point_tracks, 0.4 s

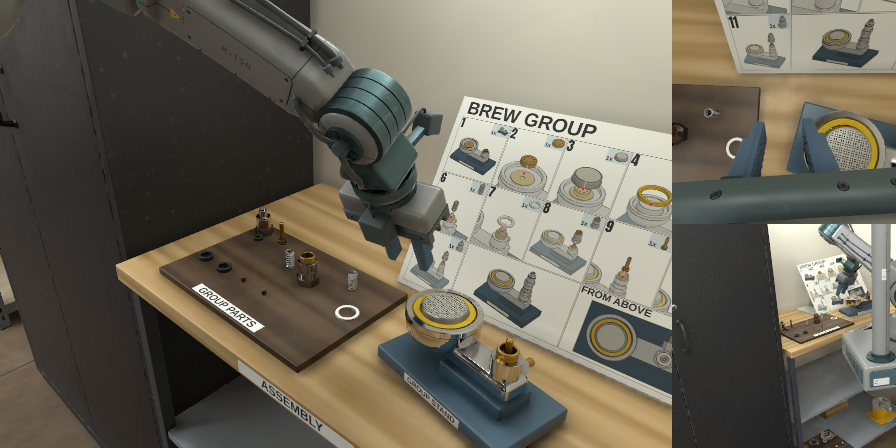R 91 37 676, 29 61 74, 80 27 -54, 34. Camera 468, 0 -89 -45
0: (387.4, 189.1, 0.588)
1: (389.7, 246.6, 0.690)
2: (427.7, 259.8, 0.661)

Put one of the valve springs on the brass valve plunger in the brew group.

0: (351.0, 179.6, 0.652)
1: (349.5, 231.7, 0.757)
2: (386.0, 240.1, 0.736)
